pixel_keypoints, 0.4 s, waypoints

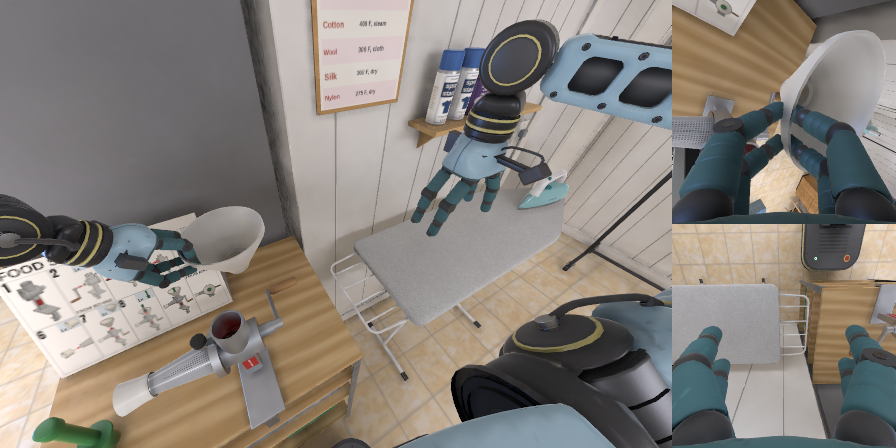R 206 -23 411, 0 74 67, -88 32 -35, 112, tips 19 -66 131, 19 66 131, -19 66 131, -19 -66 131. L -284 71 443, 34 30 89, 48 -87 11, 0, tips 19 5 130, 19 -5 131, -19 -5 130, -19 5 130. Base. Camera 690, 0 -74 -67

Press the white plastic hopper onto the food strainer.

R643380499640463499587496499 L190560255313586267306599278t500467473i500546447m500543453r500457453 B500500500
